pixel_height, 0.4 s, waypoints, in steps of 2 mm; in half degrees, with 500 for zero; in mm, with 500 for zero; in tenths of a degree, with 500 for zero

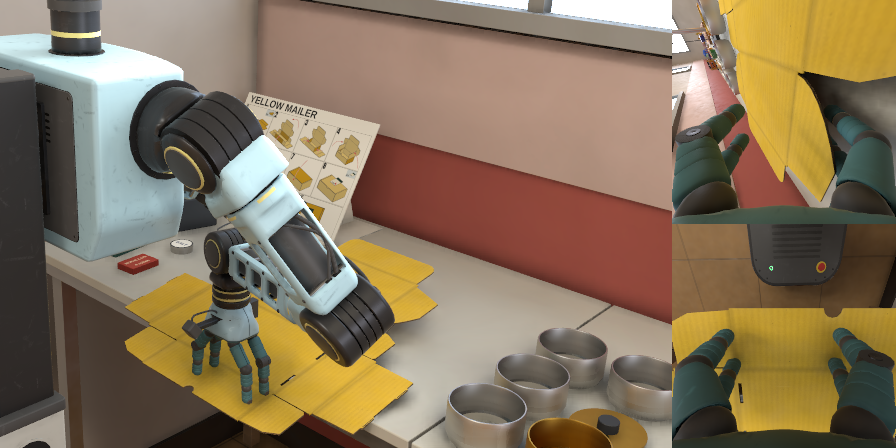R -130 730 1248, 0 100 0, -75 0 66, 102, tips 19 -59 131, 19 59 131, -19 59 131, -19 -59 131. L -53 670 1606, 75 52 -42, -34 84 43, 81, tips 19 49 131, 19 -48 131, -19 -48 131, -19 49 131. Base. Camera 1520, 2 35 94, 100 -6 0

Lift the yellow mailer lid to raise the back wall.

R251355405500500500501t500500500i500500500m500500500r500499500 L289258425500500500501t500500500i500500500m500500500r500500499 B500500500
